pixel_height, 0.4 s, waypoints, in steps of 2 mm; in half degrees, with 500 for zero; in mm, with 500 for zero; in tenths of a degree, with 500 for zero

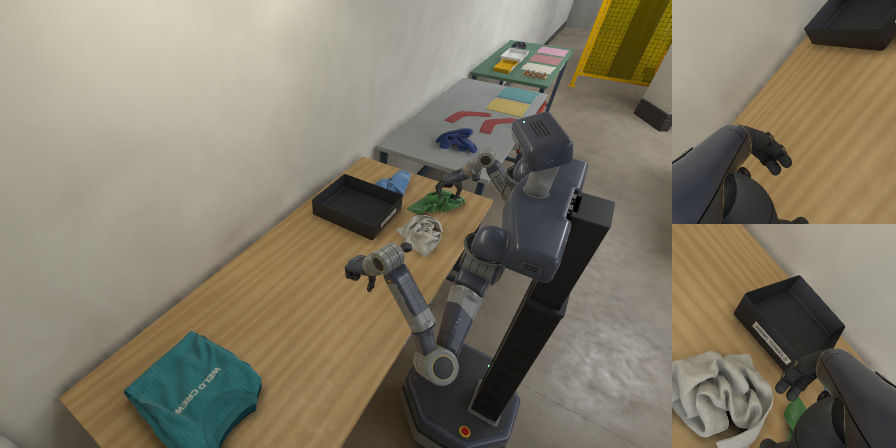R 489 962 1338, 0 100 1, -95 0 33, 47, tips 15 16 125, 24 78 126, 6 78 125, -10 40 67, -21 39 59. L 81 907 796, 1 100 0, 58 0 -81, 52, tips 15 -14 124, 24 -80 125, 6 -80 125, -10 -40 66, -21 -39 59. Base. Camera 1987, 0 64 77, 100 0 0

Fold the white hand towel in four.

R447195511499500500499t500500500i500500500m500501500r500500500l500500499 L362279541499500500501t500500500i500500500m500500500r500500500l500500500 B509412498
